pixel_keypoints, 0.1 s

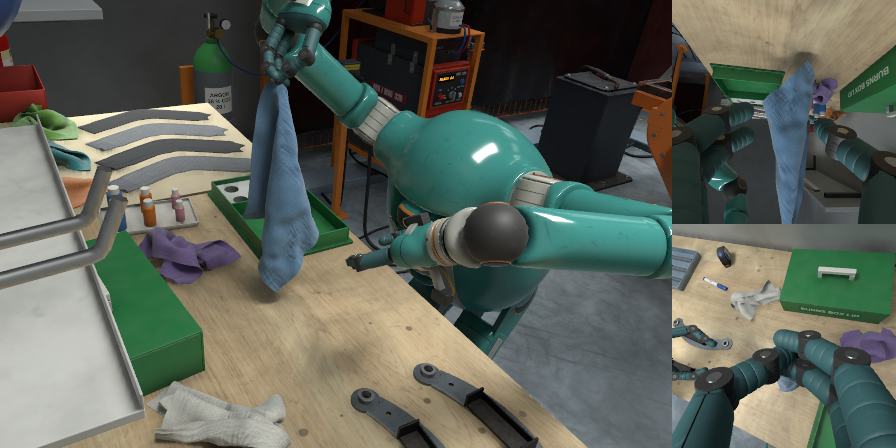R -87 -227 869, -35 93 -13, -80 -22 56, 0, tips 0 1 141, 12 0 143, -12 -3 141. L 54 45 831, -54 14 83, -79 26 -56, 49, tips 0 34 146, 12 -32 147, -12 -33 147. Base. Camera 654, 7 -86 -51

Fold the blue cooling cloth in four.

R471181500448284503437281500t500521484i500481489m500487492 L590530500517555498553532501t500500500i500499500m500499500
